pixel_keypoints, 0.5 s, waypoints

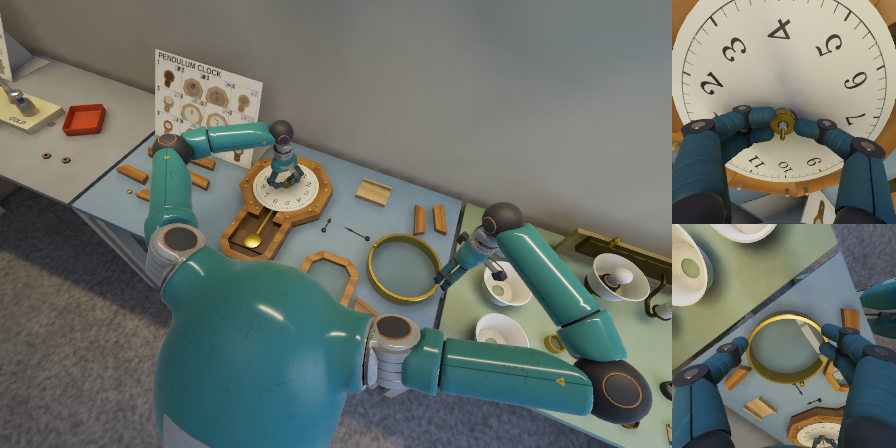R 303 125 804, -8 56 82, -81 44 -38, 80, tips 0 -49 145, 12 48 146, -12 48 146. L -177 -141 1128, -7 55 83, -84 42 -35, 18, tips 0 18 129, 12 -16 131, -12 -17 131. Base. Camera 907, 7 -56 -82

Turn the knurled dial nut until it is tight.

R638537500629559498605586502t500500500i500500500m500500500 L447404500446442502452438498t500500500i500501499m500501499 B500500500
